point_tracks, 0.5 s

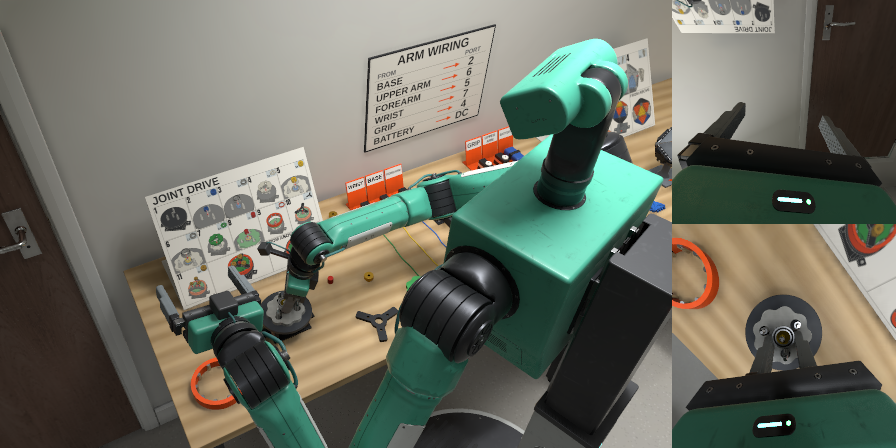R -115 183 1414, -30 68 67, 3 -69 72, 31. L -220 97 959, -54 -53 66, -83 22 -51, 110. Base. Camera 1996, 1 -72 -69
0: (299.6, 268.4, 1.334)
1: (285.4, 308.8, 1.396)
2: (287.3, 292.1, 1.433)
10: (229.2, 331.8, 0.880)
11: (157.9, 294.6, 0.926)
12: (235.0, 272.8, 0.992)
base: (0.000, 0.000, 0.000)

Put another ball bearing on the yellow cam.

0: (299.6, 271.2, 1.340)
1: (285.7, 309.7, 1.405)
2: (287.1, 296.2, 1.434)
10: (229.1, 331.9, 0.880)
11: (157.8, 294.6, 0.926)
12: (234.9, 272.9, 0.992)
